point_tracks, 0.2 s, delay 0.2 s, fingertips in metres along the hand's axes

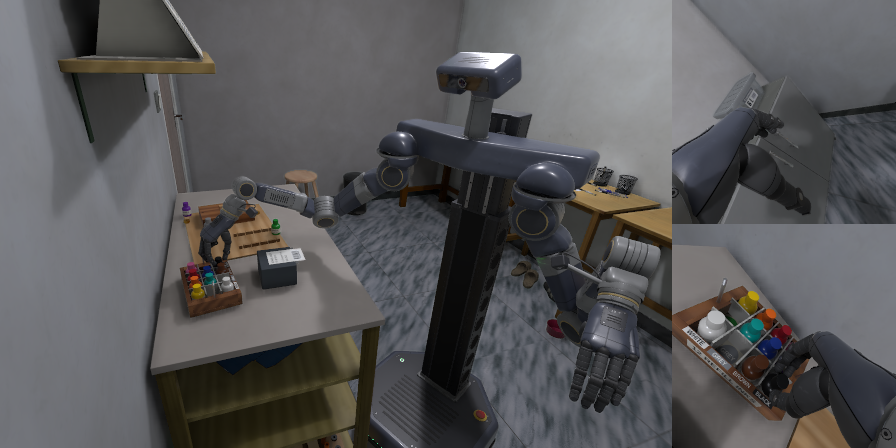R -370 108 1142, -3 90 44, -78 25 -57, 24, tips 15 27 125, 24 65 126, 6 66 126, -10 42 57, -22 41 52. L 428 270 636, -15 95 28, 57 -15 81, 96, tips 15 12 123, 21 -106 124, 4 -106 125, -13 -107 122, -28 -104 102. Base. Camera 680, 3 -90 -44
0: (212.9, 223.1, 1.089)
1: (223.9, 255.3, 1.154)
2: (210.5, 259.5, 1.129)
3 thumb: (0.015, 0.027, 0.125)
4 index: (0.024, 0.065, 0.126)
5 middle: (0.006, 0.066, 0.126)
6 ring: (-0.010, 0.042, 0.057)
7 little: (-0.022, 0.041, 0.052)
10: (603.7, 317.5, 0.602)
11: (580.3, 362.4, 0.682)
12: (578.2, 395.0, 0.589)
13 thumb: (0.015, 0.012, 0.123)
14 index: (0.021, -0.106, 0.124)
15 middle: (0.004, -0.106, 0.125)
16 ring: (-0.013, -0.107, 0.122)
17 little: (-0.028, -0.104, 0.102)
base: (0.000, 0.000, 0.000)

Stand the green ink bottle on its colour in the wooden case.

0: (215.8, 212.3, 1.090)
1: (226.5, 244.8, 1.157)
2: (213.4, 249.2, 1.130)
4 index: (0.024, 0.067, 0.126)
6 ring: (-0.010, 0.041, 0.064)
7 little: (-0.021, 0.039, 0.057)
10: (603.7, 317.5, 0.602)
11: (580.3, 362.4, 0.682)
12: (578.2, 395.1, 0.589)
